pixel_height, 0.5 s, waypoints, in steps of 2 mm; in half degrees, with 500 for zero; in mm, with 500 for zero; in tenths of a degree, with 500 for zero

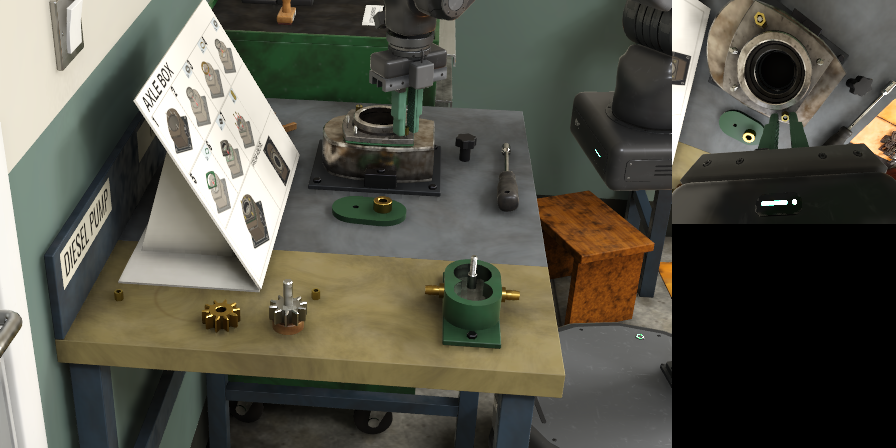R 121 658 1516, 1 100 0, 86 -1 50, 14. Base. Camera 1608, 1 48 88, 100 -2 0

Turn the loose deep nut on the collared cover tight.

R409124475500500501499 B500500502
